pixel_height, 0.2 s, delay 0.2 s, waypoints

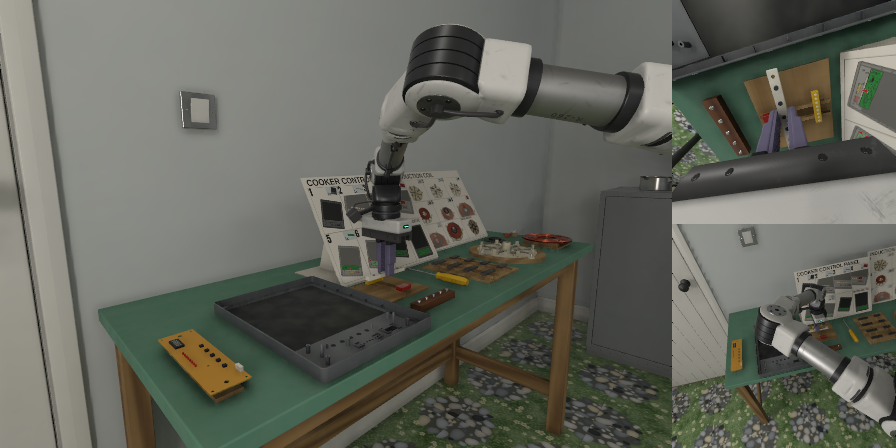R 111 240 826, 0 100 2, -65 -1 76, 12. Base. Camera 299, 0 16 99, 100 2 0

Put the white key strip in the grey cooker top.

R374279060499500500496 B500500500
